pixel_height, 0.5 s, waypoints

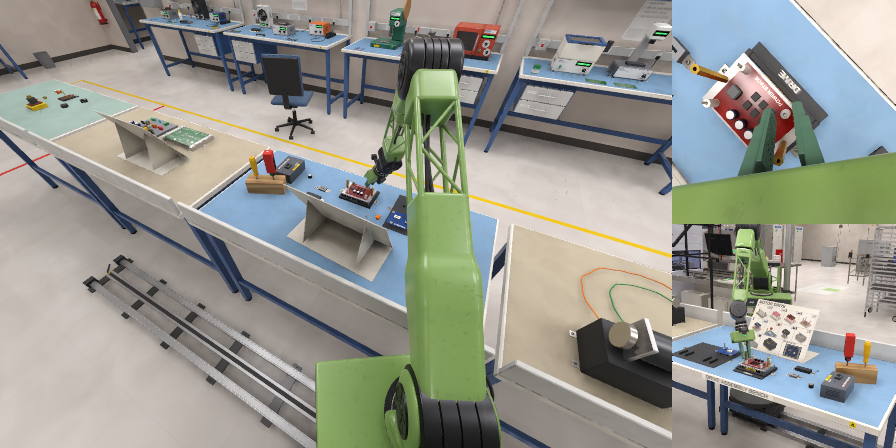R 163 794 994, -24 89 40, 85 -1 53, 22. Base. Camera 852, 0 74 68, 100 0 0

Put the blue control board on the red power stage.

R372177112496495495550 B500500500
